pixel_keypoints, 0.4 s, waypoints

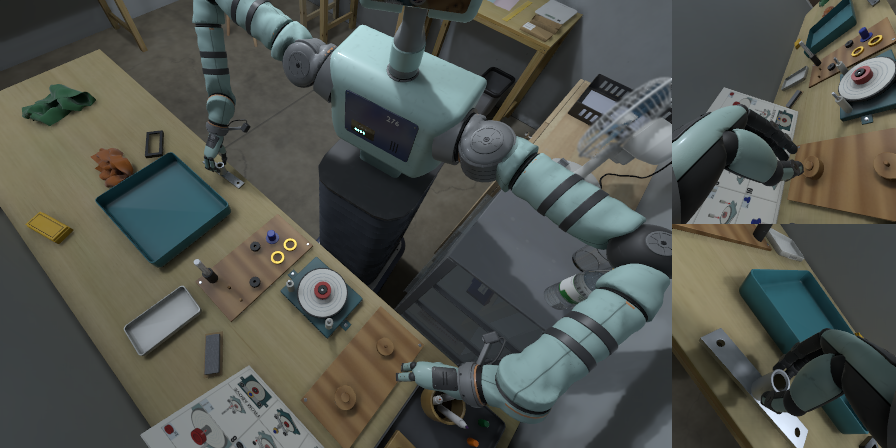R -385 -193 1002, -5 47 88, -50 75 -43, 22, tips 13 21 105, 18 56 106, 4 55 106. L 147 294 593, -22 45 87, 97 18 16, 9, tips 13 -28 105, 18 -50 106, 3 -50 105. Base. Camera 850, 5 -47 -88

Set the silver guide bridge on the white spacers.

R373373502386409498382416505t501515496i499489497m500496498 L607719500582722501566720499t500500500m500500500 B500500500
